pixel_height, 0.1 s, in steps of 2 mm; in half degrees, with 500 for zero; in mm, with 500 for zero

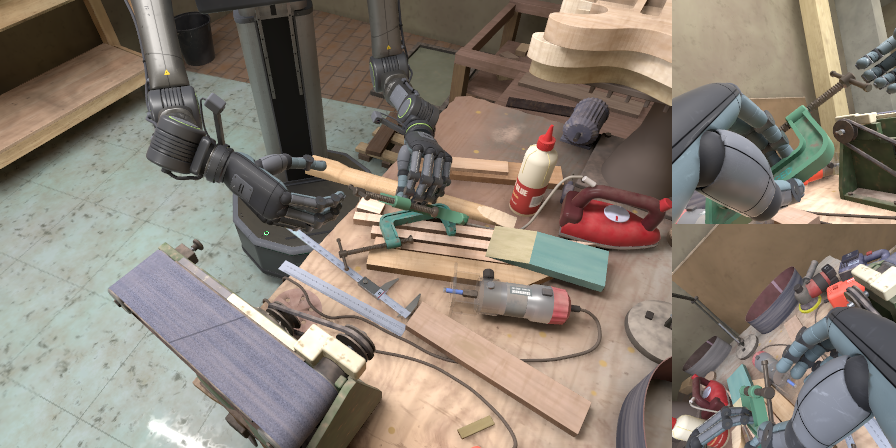R -52 513 550, 83 36 43, 37 22 -90, 58, tips 18 19 148, 25 92 149, 4 96 149, -14 92 145, -33 95 130. L 94 636 625, -31 54 -78, -27 74 61, 20, tips 19 -38 148, 24 -76 148, 5 -74 148, -15 -72 144, -33 -73 129. Camera 1495, -5 75 66, 100 7 0

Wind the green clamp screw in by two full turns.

R325180491453479497499t500500499i500499500m500497500r500500500l500500500 L404197430499500500485t501470489i501517494m500506497r501500499l500500500
